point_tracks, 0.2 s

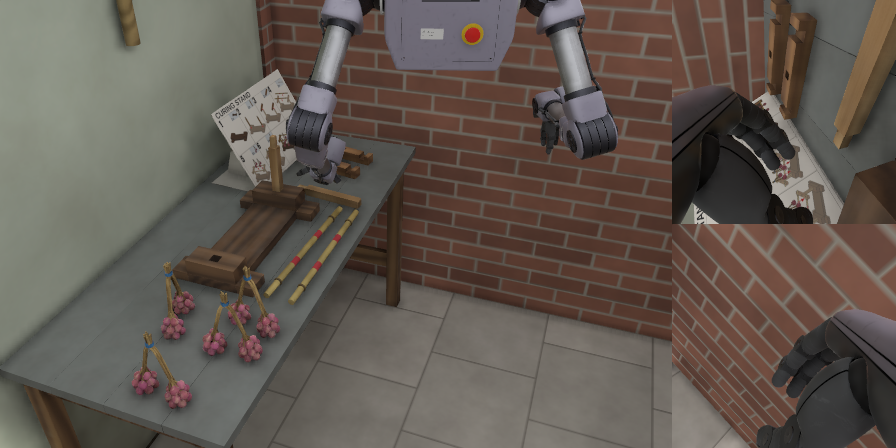R 636 -235 1945, 3 83 56, 12 -56 82, 34, tips 15 22 124, 23 71 125, 5 71 125, -13 71 122, -33 72 109. L -95 -170 2009, -70 36 62, -45 44 -77, 43, tips 15 -18 124, 23 -76 126, 5 -75 125, -13 -76 122, -34 -76 109. Base. Camera 1121, -3 -83 -56
0: (552.7, 107.7, 1.877)
1: (547.9, 148.9, 1.922)
2: (545.1, 140.6, 1.967)
3: (0.015, 0.022, 0.124)
4: (0.023, 0.071, 0.125)
5: (0.005, 0.071, 0.125)
6: (-0.013, 0.071, 0.122)
7: (-0.033, 0.072, 0.109)
10: (331.2, 151.8, 1.935)
11: (299.4, 172.2, 1.985)
12: (309.2, 164.6, 2.033)
13: (0.015, -0.018, 0.124)
14: (0.023, -0.076, 0.126)
15: (0.005, -0.075, 0.125)
16: (-0.013, -0.076, 0.122)
17: (-0.034, -0.076, 0.109)
base: (0.000, 0.000, 0.000)

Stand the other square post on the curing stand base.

0: (552.7, 107.6, 1.877)
1: (547.9, 148.9, 1.923)
2: (545.1, 140.6, 1.967)
4: (0.022, 0.071, 0.125)
10: (330.8, 147.7, 1.941)
11: (302.8, 172.6, 1.995)
12: (312.7, 164.8, 2.042)
17: (-0.034, -0.075, 0.109)
